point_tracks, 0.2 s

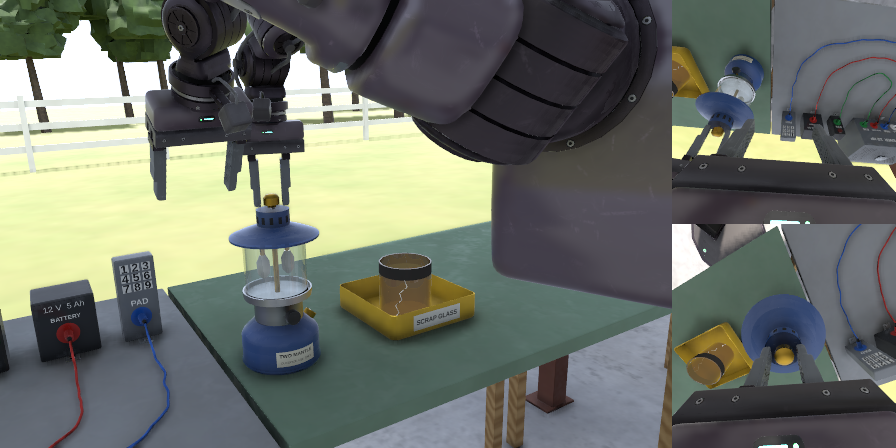R -104 -42 875, 3 97 25, -99 7 -14, 34. L -175 -51 680, -20 76 62, -86 16 -48, 78. Base. Camera 452, -4 -97 -25
0: (265.5, 121.3, 0.845)
1: (287.1, 195.7, 0.879)
2: (253.6, 197.8, 0.871)
10: (199.8, 96.3, 0.606)
11: (155.2, 187.7, 0.657)
12: (232.6, 177.8, 0.704)
base: (0.000, 0.000, 0.000)

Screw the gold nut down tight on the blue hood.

0: (265.5, 121.7, 0.845)
1: (280.7, 196.5, 0.878)
2: (260.3, 197.8, 0.873)
10: (199.9, 96.3, 0.606)
11: (155.4, 187.7, 0.657)
12: (232.7, 177.8, 0.704)
